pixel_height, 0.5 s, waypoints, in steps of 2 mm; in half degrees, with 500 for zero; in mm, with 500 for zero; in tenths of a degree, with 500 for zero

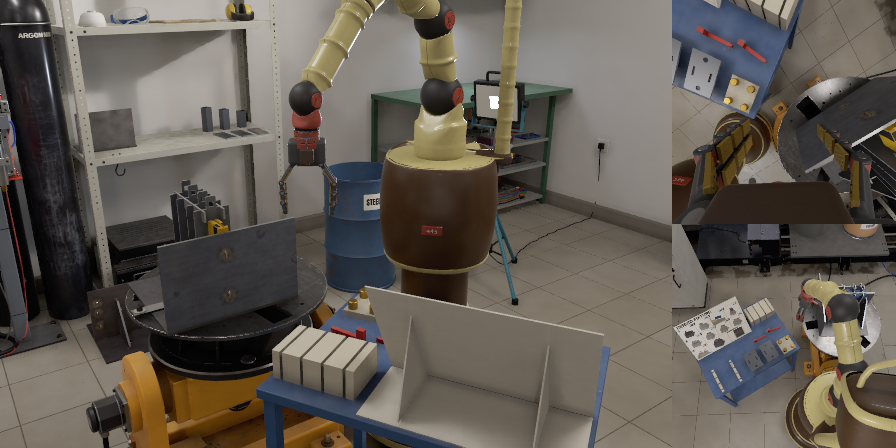R -77 507 1508, 0 100 0, -100 0 -1, 104. Base. Camera 1439, 0 34 94, 100 1 0

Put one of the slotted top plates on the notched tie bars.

R371255413499550500500 B500500500
